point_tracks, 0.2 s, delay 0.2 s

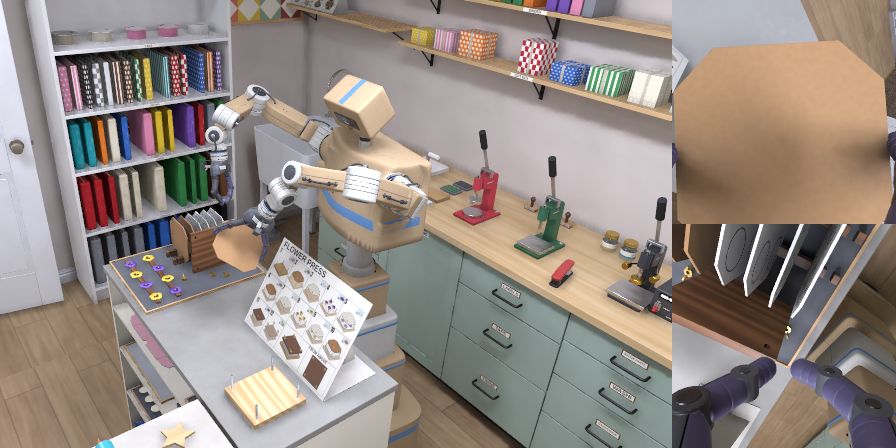R -402 -84 2084, 7 97 24, 51 -24 83, 10, tips 0 -14 146, 0 13 146. L -294 63 1750, -61 65 45, -79 -51 -33, 126, tips 0 80 143, 0 -83 141. Base. Camera 2031, 5 -88 -48
0: (219.5, 166.7, 2.055)
1: (220.5, 200.6, 2.071)
2: (226.1, 198.9, 2.096)
3: (0.000, -0.014, 0.146)
4: (0.000, 0.013, 0.146)
10: (259.7, 217.6, 1.696)
11: (217.1, 231.4, 1.726)
12: (258.1, 255.6, 1.774)
13: (0.000, 0.080, 0.143)
14: (0.000, -0.083, 0.141)
base: (0.000, 0.000, 0.000)

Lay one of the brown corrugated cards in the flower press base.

0: (213.6, 171.1, 2.081)
1: (211.7, 202.1, 2.129)
2: (218.8, 200.2, 2.146)
10: (265.0, 231.2, 1.637)
11: (217.8, 236.3, 1.659)
12: (251.3, 274.2, 1.681)
13: (0.000, 0.075, 0.144)
14: (0.000, -0.077, 0.144)
